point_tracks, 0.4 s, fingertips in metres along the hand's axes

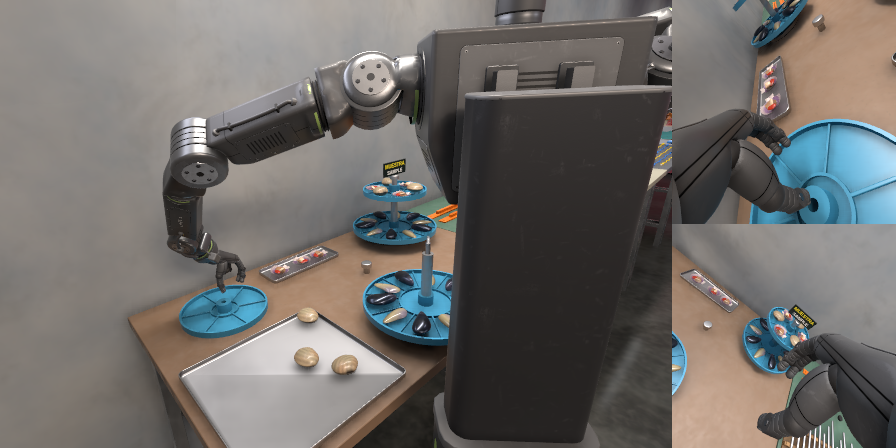R 417 -211 935, 4 93 36, -58 -27 77, 49, tips 13 9 104, 20 70 105, 5 70 105, -8 34 55, -18 33 50. L -281 160 1002, 5 93 36, -51 33 -79, 48, tips 13 -9 105, 20 -70 105, 5 -70 105, -8 -34 55, -18 -33 50. Base. Camera 566, -5 -93 -35
0: (507.1, 88.2, 0.892)
1: (514.3, 140.3, 0.909)
2: (488.9, 137.7, 0.962)
3 thumb: (0.013, 0.009, 0.104)
4 index: (0.020, 0.070, 0.105)
5 middle: (0.005, 0.070, 0.105)
6 ring: (-0.008, 0.034, 0.055)
7 little: (-0.018, 0.033, 0.050)
10: (223.4, 241.7, 0.959)
11: (221.1, 288.5, 0.975)
12: (239.6, 276.9, 1.029)
13 thumb: (0.013, -0.009, 0.105)
14 index: (0.020, -0.070, 0.105)
15 middle: (0.005, -0.070, 0.105)
16 ring: (-0.008, -0.034, 0.055)
17 little: (-0.018, -0.033, 0.050)
base: (0.000, 0.000, 0.000)

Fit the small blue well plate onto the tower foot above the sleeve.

0: (507.1, 88.1, 0.892)
1: (514.4, 140.2, 0.908)
2: (488.8, 137.6, 0.961)
10: (212.7, 248.2, 0.947)
11: (211.1, 295.8, 0.961)
12: (228.6, 283.3, 1.018)
15 middle: (0.005, -0.069, 0.105)
16 ring: (-0.008, -0.034, 0.054)
